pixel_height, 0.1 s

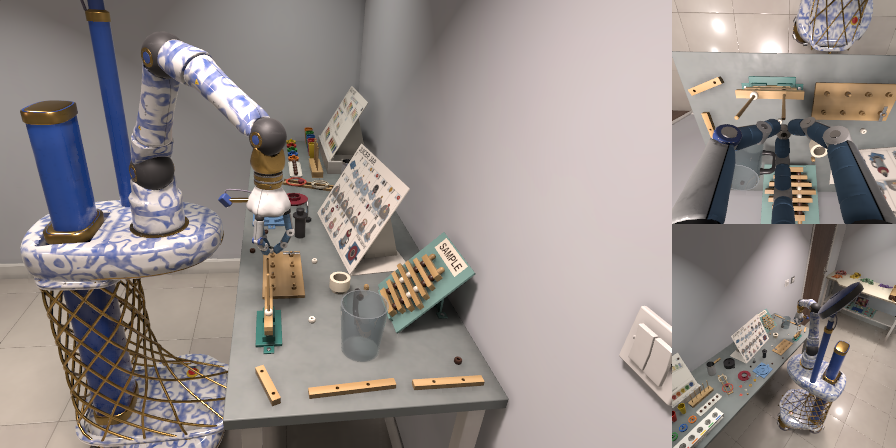R -123 494 853, 0 100 -1, 36 1 93, 12, tips 0 -13 145, 11 7 145, -15 6 146. Base. Camera 701, 2 45 89, 100 -5 0

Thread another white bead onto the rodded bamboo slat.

R269245209500500500488t500505498i494498497m513493493 B500500500
